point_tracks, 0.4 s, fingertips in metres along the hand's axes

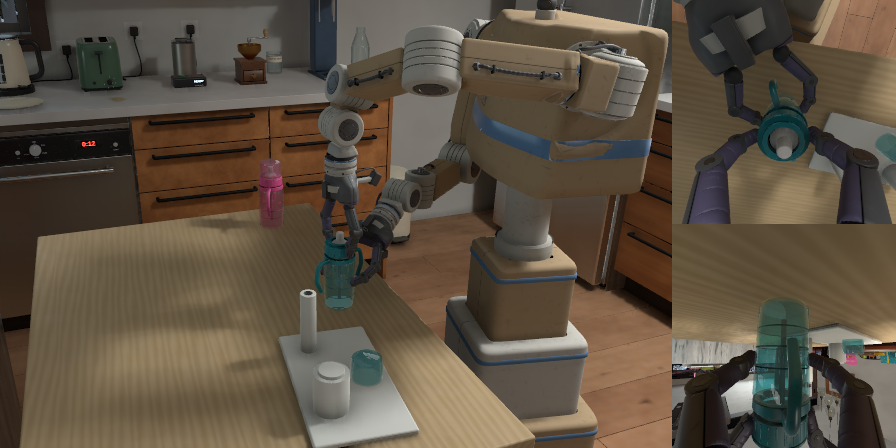R 12 101 1308, -55 69 -46, 78 24 -57, 55, tips 0 -38 146, 0 34 146. L 8 40 1279, 0 92 38, 52 33 -79, 50, tips 0 33 146, 0 -34 147. Base. Camera 659, 1 -92 -38
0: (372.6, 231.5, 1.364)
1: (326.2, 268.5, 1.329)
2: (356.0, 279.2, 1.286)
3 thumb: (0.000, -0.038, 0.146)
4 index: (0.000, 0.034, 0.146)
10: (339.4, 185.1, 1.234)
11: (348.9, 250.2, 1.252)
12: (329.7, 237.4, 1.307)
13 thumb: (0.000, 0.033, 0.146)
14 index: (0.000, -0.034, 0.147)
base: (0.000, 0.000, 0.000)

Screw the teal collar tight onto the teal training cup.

0: (372.7, 231.8, 1.364)
1: (329.2, 269.9, 1.326)
2: (353.1, 278.6, 1.291)
3 thumb: (0.000, -0.016, 0.141)
4 index: (0.000, 0.003, 0.137)
10: (339.6, 184.9, 1.234)
11: (334.9, 249.1, 1.255)
12: (343.4, 238.1, 1.304)
13 thumb: (0.000, 0.016, 0.141)
14 index: (0.000, -0.008, 0.139)
